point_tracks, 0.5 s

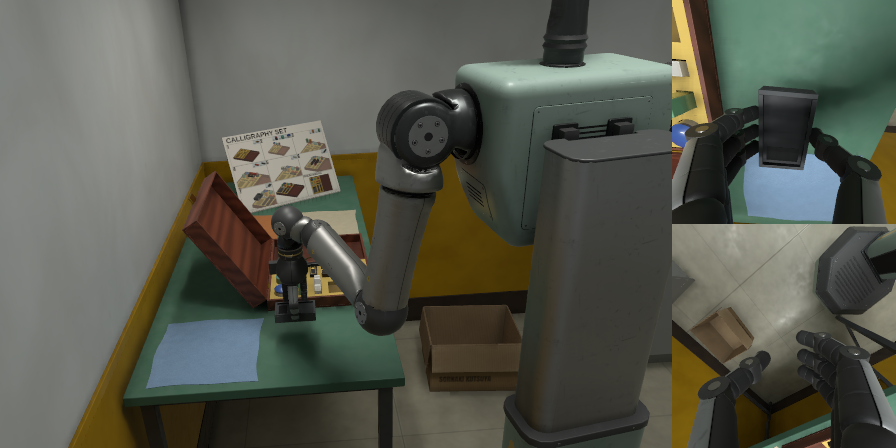R 532 30 1538, 4 91 42, -46 39 -80, 30, tips 0 -25 145, 23 23 147, 0 23 146, -23 23 146. L -101 205 1399, 4 90 44, 6 44 -90, 53, tips 0 36 145, 23 -34 147, 0 -34 146, -23 -34 146. Base. Camera 858, -4 -90 -42
0: (535.0, 193.1, 1.488)
1: (531.8, 230.3, 1.558)
2: (528.3, 237.7, 1.518)
3: (0.000, -0.025, 0.145)
4: (0.023, 0.023, 0.147)
5: (0.000, 0.023, 0.146)
6: (-0.023, 0.023, 0.146)
10: (290.5, 263.9, 1.346)
11: (294.1, 314.2, 1.367)
12: (294.2, 297.4, 1.432)
13: (0.000, 0.036, 0.145)
14: (0.023, -0.034, 0.147)
15: (0.000, -0.034, 0.146)
16: (-0.023, -0.034, 0.146)
base: (0.000, 0.000, 0.000)

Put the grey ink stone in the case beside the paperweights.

0: (535.2, 193.2, 1.488)
1: (531.9, 230.3, 1.559)
2: (528.4, 237.8, 1.519)
4: (0.023, 0.023, 0.146)
5: (0.000, 0.023, 0.147)
6: (-0.023, 0.022, 0.146)
10: (325.6, 252.0, 1.380)
11: (328.5, 299.6, 1.407)
12: (327.4, 287.1, 1.459)
13: (0.000, 0.016, 0.140)
14: (0.023, -0.024, 0.145)
15: (0.000, -0.023, 0.144)
16: (-0.023, -0.023, 0.144)
